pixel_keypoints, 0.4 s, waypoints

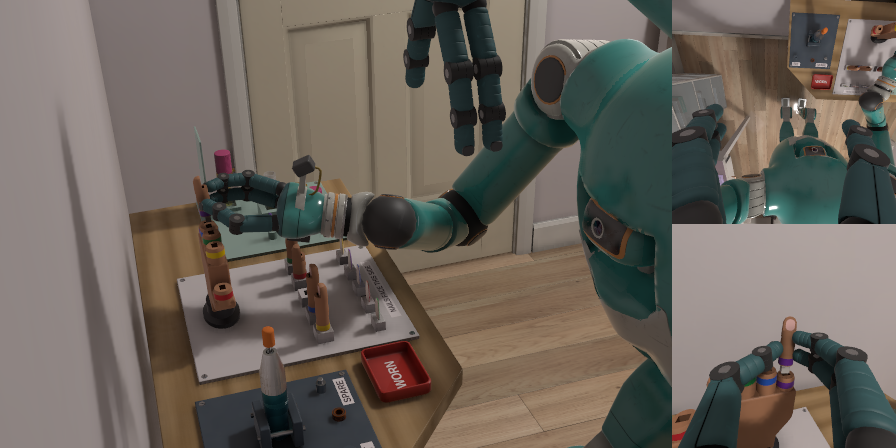R -162 -29 1174, -99 -11 0, 7 -60 79, 9, tips 0 -10 145, 12 17 146, -12 16 147. L 90 -103 741, 5 87 49, -25 -46 85, 126, tips 0 75 145, 12 -74 147, -12 -74 147. Base. Camera 1484, -5 -87 -49

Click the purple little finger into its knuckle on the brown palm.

R467488502377473505380460498t500507497i500497499m500490496
